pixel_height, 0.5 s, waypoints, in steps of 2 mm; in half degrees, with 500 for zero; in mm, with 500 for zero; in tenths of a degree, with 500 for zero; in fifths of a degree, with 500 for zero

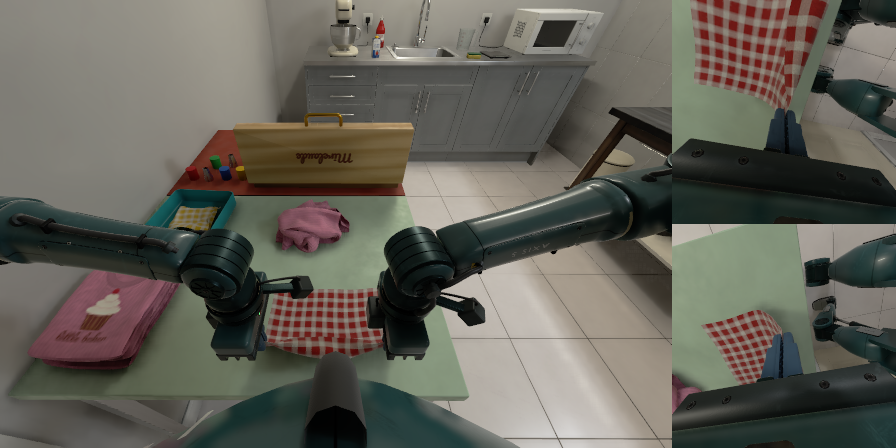R 89 435 182, 0 100 0, 0 0 -100, 2. L -128 437 183, 0 100 1, 0 1 -100, 2. Base. Head 0 43. Camera 1348, 0 68 73, 100 0 0

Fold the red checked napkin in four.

R388334456500500500501 L259333455500500500501
